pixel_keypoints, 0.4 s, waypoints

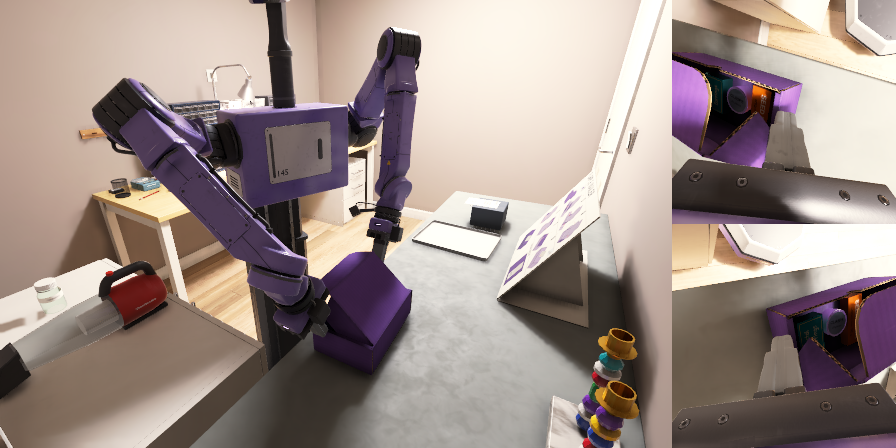R -34 203 654, 26 65 72, 45 -74 50, 0. L 100 112 852, -22 98 -1, 47 12 88, 0. Base. Camera 535, -2 -91 -41

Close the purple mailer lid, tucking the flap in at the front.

R483614399499670413504655414 L540460510532529514528528506 B500500500
